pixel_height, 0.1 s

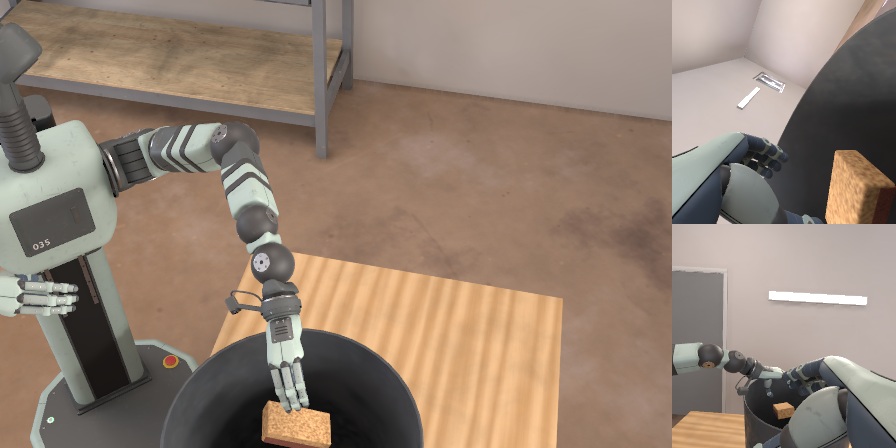R -430 910 744, 60 59 55, 79 -32 -52, 81, tips 13 -10 103, 18 89 104, 3 90 105, -11 90 102. L -78 1079 667, 23 89 -40, -1 41 91, 63, tips 13 -2 104, 18 -78 105, 3 -78 106, -11 -78 102. Camera 1552, -1 72 69, 100 1 0

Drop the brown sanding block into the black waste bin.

R050284643 L290387479501500499507t500503500i500497500m500498500r500499500
